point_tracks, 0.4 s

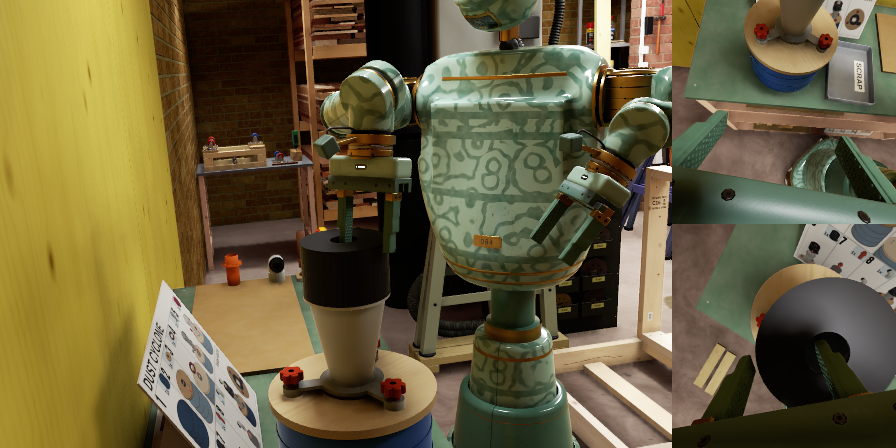R 44 26 919, -3 99 10, -82 -8 56, 62. L 326 31 967, -55 82 16, -5 -23 97, 110. Base. Camera 1436, -6 -97 -24
0: (369.2, 156.4, 0.907)
1: (391.0, 243.9, 0.896)
2: (342.2, 238.2, 0.942)
10: (601.9, 177.5, 0.948)
11: (537.1, 233.3, 1.030)
12: (570.0, 255.9, 0.904)
base: (0.000, 0.000, 0.000)

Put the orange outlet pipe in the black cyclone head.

0: (363.6, 133.2, 0.904)
1: (386.2, 220.4, 0.894)
2: (336.1, 216.4, 0.936)
10: (602.0, 177.4, 0.948)
11: (537.2, 233.3, 1.030)
12: (570.0, 255.8, 0.904)
